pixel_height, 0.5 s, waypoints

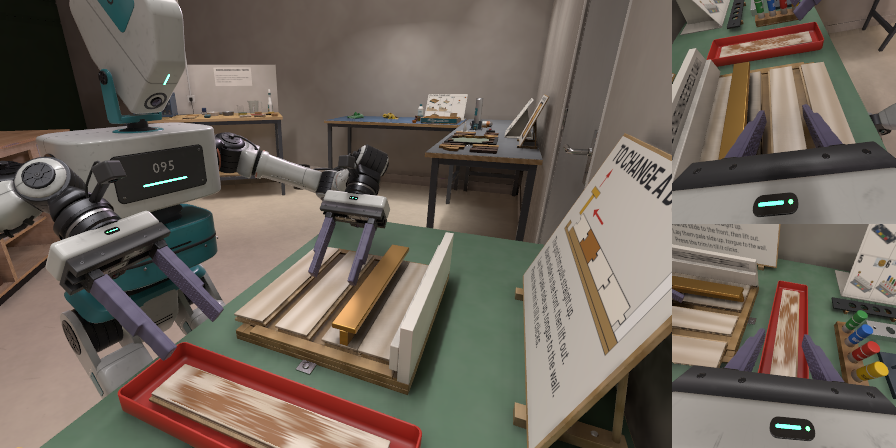R -185 281 379, 72 62 -32, -41 0 -91, 69. L -8 330 602, -31 66 -68, -91 0 42, 68. Base. Camera 368, 0 36 93, 100 1 0

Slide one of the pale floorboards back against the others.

R221290071502501504540 L355251089498500501485
